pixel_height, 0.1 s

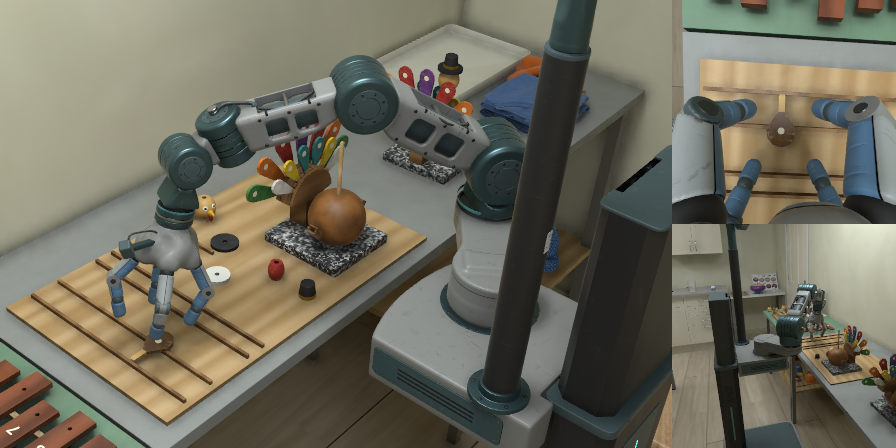R -229 1033 1257, -18 96 -20, -18 17 97, 91, tips 0 -55 158, 55 0 158, 0 55 158, -55 0 157. Base. Camera 1114, 3 56 83, 100 -6 0

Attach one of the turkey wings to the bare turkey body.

R154307092478503516500t500500500i500500500m500500500r500500500 B500500500
